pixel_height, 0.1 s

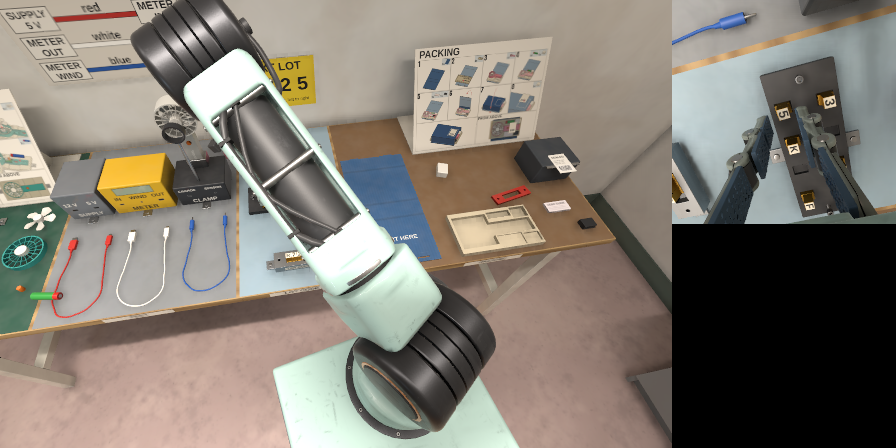R -197 688 562, 0 100 1, -17 -1 98, 30. Base. Camera 755, 0 83 56, 100 0 0

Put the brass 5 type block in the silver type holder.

R263195055501498500500 B500500500
